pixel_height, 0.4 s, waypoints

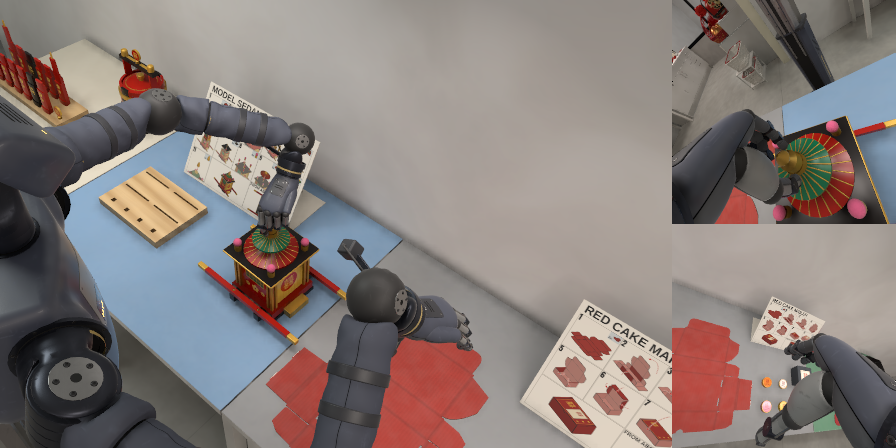R 169 804 510, 0 100 0, 89 0 45, 96, tips 15 -12 123, 21 106 124, 4 106 125, -13 107 122, -28 104 102. L -93 1097 1015, -1 100 1, 42 0 91, 22, tips 15 -21 124, 16 -73 125, 6 -43 74, -10 -41 66, -21 -39 60. Camera 1353, 4 73 68, 100 -6 0

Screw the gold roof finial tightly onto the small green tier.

R417343549 L270224256501413499483t501490498i501509499m500499499r500500498l500500499
